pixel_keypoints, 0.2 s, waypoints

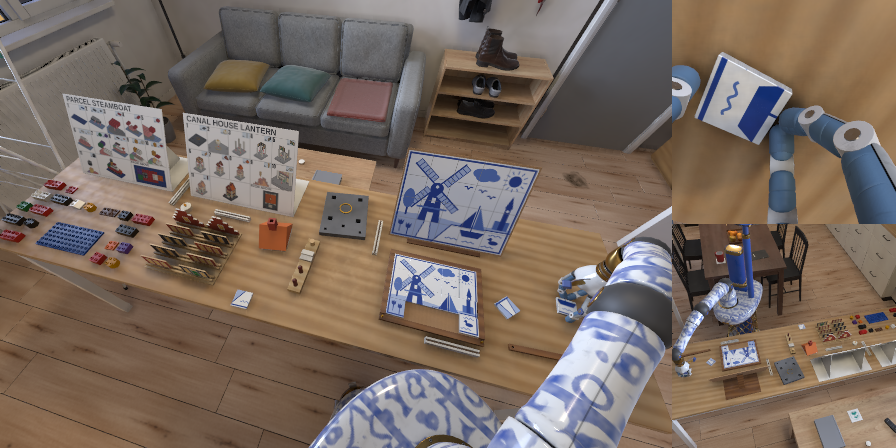R 687 215 805, 0 60 80, 36 -75 56, 39, tips 0 -69 147, 6 1 146, -6 2 146. Base. Head 45 54. Camera 789, 0 -59 -81

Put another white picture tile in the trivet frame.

R760580502730616507728598495t500507501i495500498m505499498 B500500500 E499500
